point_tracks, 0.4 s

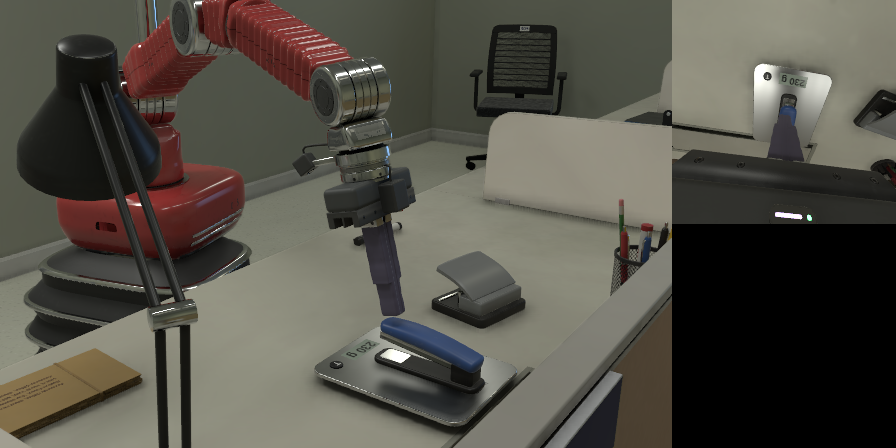R 72 103 968, 20 97 17, 59 -26 77, 0. Camera 502, -1 -95 -31
0: (373.2, 212.7, 0.948)
1: (387.0, 306.6, 0.960)
2: (395.4, 301.3, 0.975)

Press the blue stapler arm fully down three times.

0: (379.3, 213.3, 0.949)
1: (393.4, 307.0, 0.961)
2: (401.7, 301.7, 0.977)
